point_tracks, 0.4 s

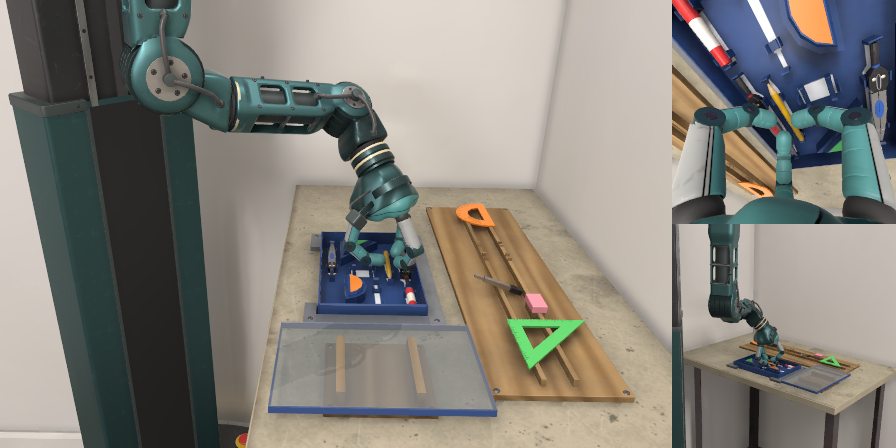R 87 60 902, 16 89 43, -53 -29 79, 19, tips 0 -18 136, 15 9 136, -15 9 136. Base. Camera 427, 2 -91 -41
0: (381.8, 190.8, 0.851)
1: (399.4, 266.7, 0.887)
2: (383.9, 258.0, 0.918)
3: (0.000, -0.018, 0.136)
4: (0.015, 0.009, 0.136)
5: (-0.015, 0.009, 0.136)
base: (0.000, 0.000, 0.000)

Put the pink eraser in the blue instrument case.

0: (382.4, 182.2, 0.845)
1: (400.2, 258.9, 0.881)
2: (384.4, 250.3, 0.913)
3: (0.000, -0.018, 0.137)
4: (0.015, 0.008, 0.136)
5: (-0.015, 0.009, 0.137)
